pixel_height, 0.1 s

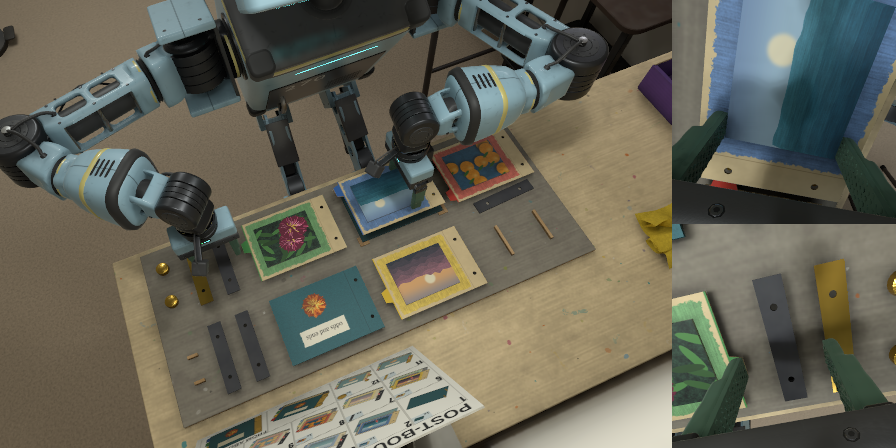R -268 886 386, 1 100 -2, -92 0 -39, 64. L 104 897 545, 0 100 0, -39 0 92, 91. Base. Camera 954, -4 89 45, 100 4 0

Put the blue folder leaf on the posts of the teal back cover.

R217255068 L404184053500500500490
